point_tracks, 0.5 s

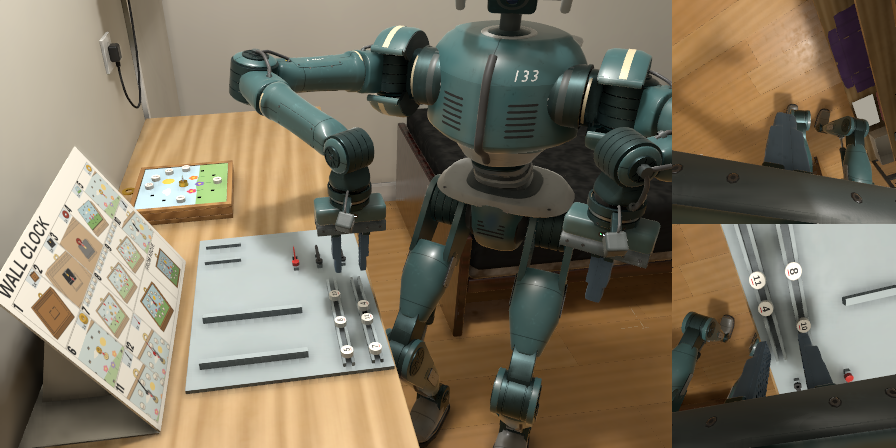R 24 66 1040, 2 85 53, -99 9 -10, 31. L 367 95 868, 3 85 53, -83 -27 48, 0. Base. Camera 690, -3 -85 -52
0: (348.6, 200.5, 0.976)
1: (364.0, 260.5, 1.042)
2: (334.3, 263.3, 1.037)
10: (611.6, 217.5, 0.805)
11: (586.7, 287.6, 0.873)
12: (601.4, 292.1, 0.863)
base: (0.000, 0.000, 0.000)

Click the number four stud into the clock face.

0: (362.7, 227.8, 0.974)
1: (377.4, 286.4, 1.040)
2: (347.7, 289.4, 1.034)
10: (611.5, 217.5, 0.805)
11: (586.6, 287.6, 0.873)
12: (601.2, 292.1, 0.863)
